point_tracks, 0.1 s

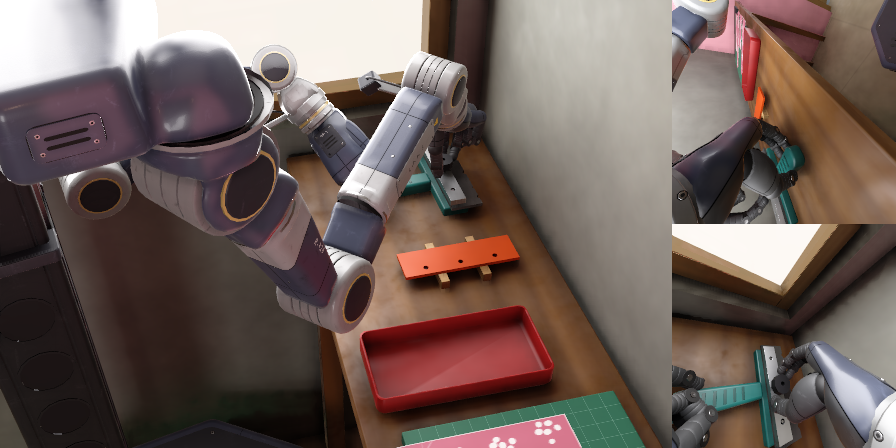R 164 -97 1302, 3 75 66, 40 -61 68, 32, tips 14 24 124, 23 71 125, 6 71 125, -10 41 56, -22 41 51. L 59 -58 1304, 61 37 70, -31 -70 64, 27, tips 16 -25 124, 24 -67 125, 6 -67 126, -10 -43 56, -22 -42 51. Base. Camera 1638, -3 -75 -66
0: (446.2, 92.7, 1.223)
1: (436.5, 169.2, 1.284)
2: (447.3, 150.0, 1.320)
3: (0.014, 0.024, 0.124)
4: (0.023, 0.071, 0.125)
5: (0.006, 0.071, 0.125)
6: (-0.010, 0.041, 0.056)
7: (-0.022, 0.041, 0.051)
10: (325.1, 151.6, 1.220)
11: (368.0, 175.5, 1.319)
12: (378.3, 195.7, 1.289)
13: (0.016, -0.025, 0.124)
14: (0.024, -0.067, 0.125)
15: (0.006, -0.067, 0.126)
16: (-0.010, -0.043, 0.056)
17: (-0.022, -0.042, 0.051)
base: (0.000, 0.000, 0.000)

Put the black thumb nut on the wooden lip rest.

0: (445.8, 92.3, 1.223)
1: (430.4, 166.9, 1.289)
2: (453.7, 152.0, 1.315)
3: (0.015, 0.022, 0.124)
4: (0.023, 0.072, 0.125)
6: (-0.010, 0.041, 0.062)
7: (-0.021, 0.039, 0.057)
10: (325.1, 151.6, 1.220)
11: (369.6, 178.5, 1.314)
12: (376.7, 192.5, 1.294)
13: (0.018, -0.058, 0.111)
14: (0.021, -0.048, 0.119)
15: (0.005, -0.051, 0.119)
17: (-0.021, -0.041, 0.051)
